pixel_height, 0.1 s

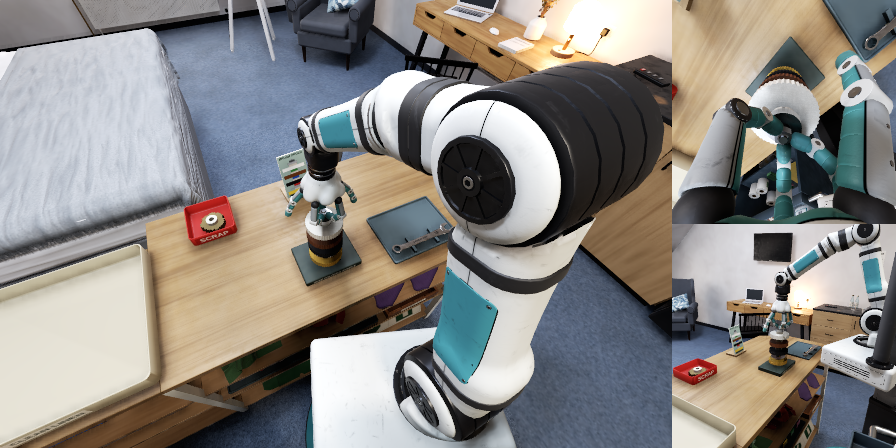R -30 587 461, 0 100 0, 26 0 -97, 16, tips 0 -15 132, 89 -29 145, 9 13 132, -10 13 132, -89 -29 146. Base. Head -5 54. Camera 821, 0 81 59, 100 0 0

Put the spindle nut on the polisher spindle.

R323213233500504500485t500506496i500500500m496496496r504494496l500500500 B500500500 E501500
